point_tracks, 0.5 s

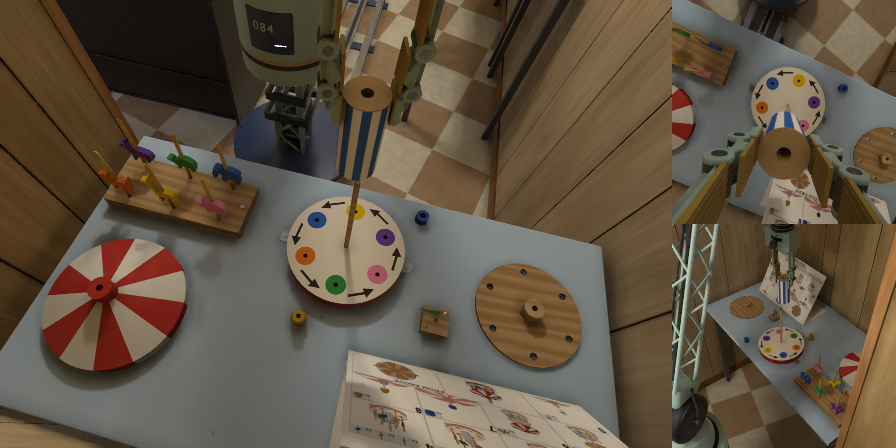R 34 -140 430, -6 50 87, 100 0 7, 54. Camera 733, 5 -48 -88
0: (383.8, -11.6, 0.326)
1: (332.5, 97.4, 0.427)
2: (397.9, 99.0, 0.433)

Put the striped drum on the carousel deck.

0: (385.9, 19.9, 0.355)
1: (339.7, 114.1, 0.458)
2: (398.3, 115.0, 0.462)
